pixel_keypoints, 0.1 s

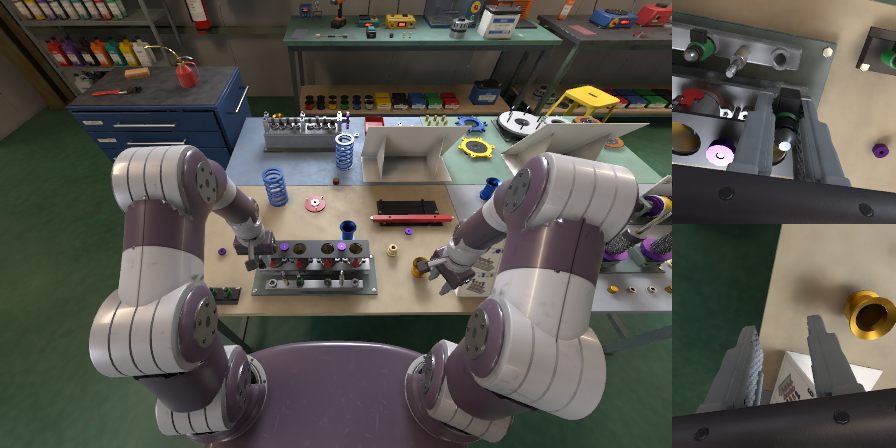R 288 165 718, 0 62 79, -41 -72 56, 38. L -216 110 763, -1 62 79, -100 0 -1, 20. Base. Head 0 52. Camera 1605, 0 -61 -79

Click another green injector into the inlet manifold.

R617554500 L423532550429564544435564544 B500500500 E501500
